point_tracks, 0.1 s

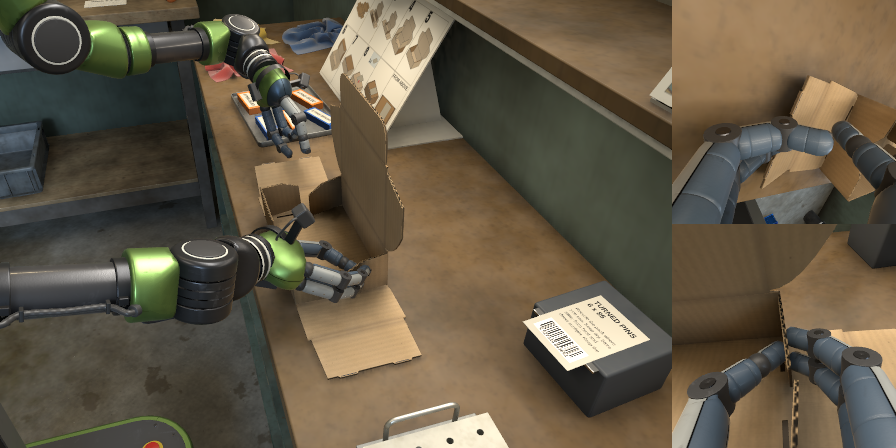R 26 66 771, 86 20 47, 29 57 -77, 0, tips 0 -5 144, 12 8 146, -12 9 146. L -81 -139 1041, 31 93 17, 51 -1 -86, 20, tips 0 48 145, 12 20 112, -12 2 144. Base. Camera 554, 0 -80 -60
0: (273.9, 256.3, 0.715)
1: (351.4, 266.9, 0.779)
2: (355.9, 276.1, 0.764)
3: (0.000, -0.005, 0.144)
4: (0.012, 0.008, 0.146)
5: (-0.012, 0.009, 0.146)
10: (269.9, 84.7, 1.020)
11: (296.3, 146.6, 1.023)
12: (286.8, 149.4, 1.058)
13: (0.000, 0.048, 0.145)
14: (0.012, 0.020, 0.112)
15: (-0.012, 0.002, 0.144)
base: (0.000, 0.000, 0.000)

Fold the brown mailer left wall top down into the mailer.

0: (273.4, 262.8, 0.721)
1: (350.3, 272.7, 0.785)
2: (354.9, 282.1, 0.769)
3: (0.000, 0.022, 0.127)
4: (0.012, -0.014, 0.134)
5: (-0.012, -0.016, 0.134)
10: (271.2, 97.7, 1.036)
11: (297.1, 158.6, 1.039)
12: (287.7, 160.9, 1.074)
13: (0.000, 0.049, 0.146)
15: (-0.012, 0.003, 0.144)
